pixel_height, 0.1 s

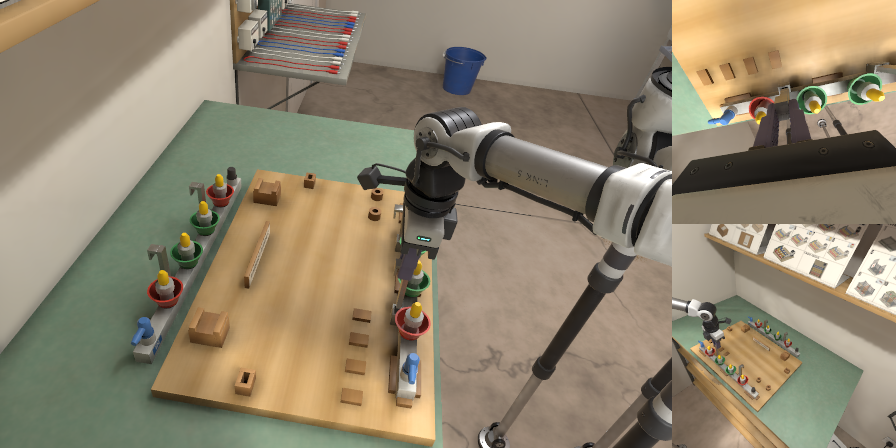R 150 506 517, -5 100 1, 14 0 99, 15. Base. Camera 652, 6 64 77, 100 -9 0

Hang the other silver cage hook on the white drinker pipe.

R405266145500500500493
